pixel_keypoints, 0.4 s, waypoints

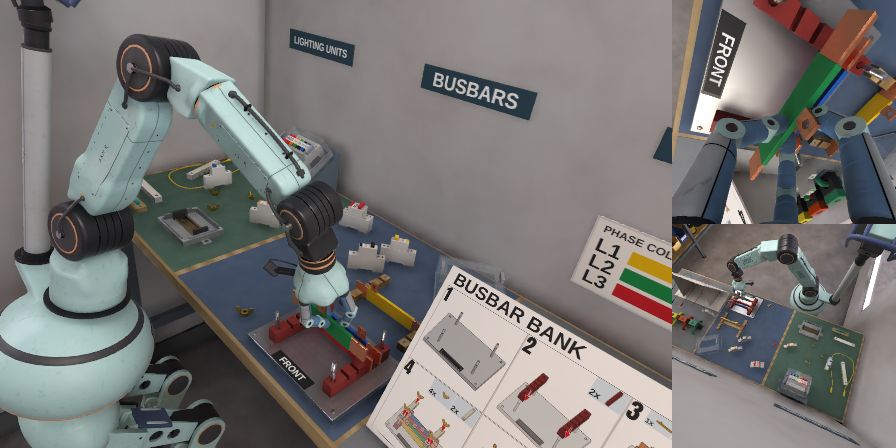R -16 177 820, 9 77 63, 74 -47 48, 12, tips 0 -3 142, 15 13 147, -15 13 147. Base. Camera 654, 9 -86 -50

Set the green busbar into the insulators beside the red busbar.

R482585510485656513493647506t500518486i495486495m505485495
